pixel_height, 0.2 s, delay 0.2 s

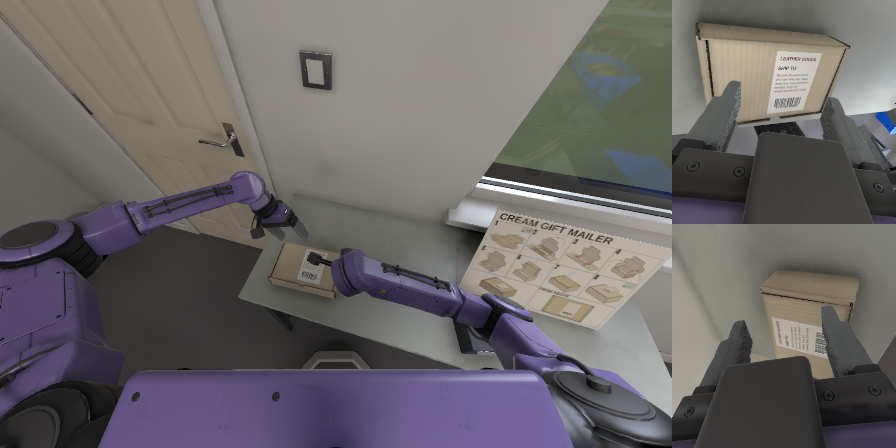R 28 600 269, -4 89 46, -12 45 -88, 70. L -136 594 371, 39 92 -10, 89 -40 -22, 80. Base. Head 0 55. Camera 769, 0 82 57, 100 0 0

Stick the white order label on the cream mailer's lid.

R351263176491500499500 L291234175 B500500500
